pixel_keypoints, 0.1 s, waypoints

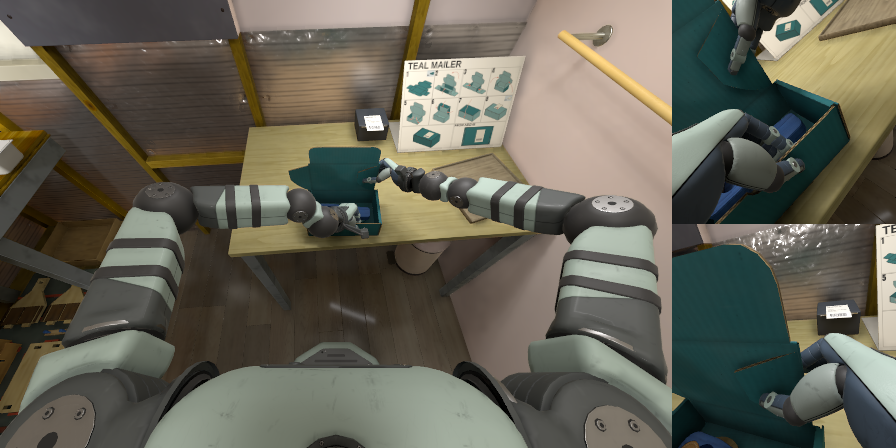R 88 -142 710, -85 22 48, 7 -85 52, 4, tips 12 23 104, 17 39 104, 6 40 105, -10 44 101. L 59 5 712, 33 52 79, -20 85 -48, 0, tips 15 -33 103, 18 -43 105, 4 -41 103, -10 -38 101. Base. Head 0 58. Camera 1521, 0 -53 -85

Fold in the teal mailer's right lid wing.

R569406502529433499529420505t500499500i500500500m500501500r500502500 L508468512518509510520500511t503470483i498518490m500505497r500502499 B500500500 E502499
